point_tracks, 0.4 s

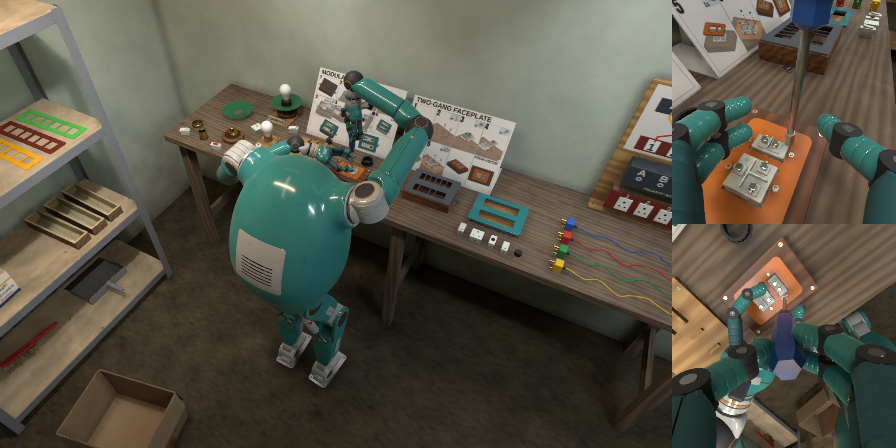R 63 -340 1833, 0 67 74, 42 67 -61, 15, tips 0 -17 145, 12 14 146, -12 15 146. L 58 -247 1946, 94 30 18, -11 74 -67, 50, tips 0 34 145, 12 -33 147, -12 -33 147. Base. Camera 2171, 0 -68 -73
0: (352.0, 108.1, 1.744)
1: (349.3, 132.1, 1.843)
2: (353.3, 137.2, 1.822)
3: (0.000, -0.017, 0.145)
4: (0.012, 0.014, 0.146)
5: (-0.012, 0.015, 0.146)
10: (321.5, 152.7, 1.924)
11: (348.4, 168.0, 1.922)
12: (349.9, 156.9, 1.969)
13: (0.000, 0.034, 0.145)
14: (0.012, -0.033, 0.147)
15: (-0.012, -0.033, 0.147)
base: (0.000, 0.000, 0.000)

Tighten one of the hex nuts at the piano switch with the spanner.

0: (351.5, 112.0, 1.753)
1: (349.7, 136.7, 1.848)
2: (352.0, 139.7, 1.836)
3: (0.000, -0.006, 0.140)
4: (0.012, 0.006, 0.143)
5: (-0.012, 0.004, 0.142)
10: (321.5, 152.8, 1.924)
11: (348.4, 168.1, 1.922)
12: (349.9, 156.9, 1.969)
15: (-0.012, -0.032, 0.147)
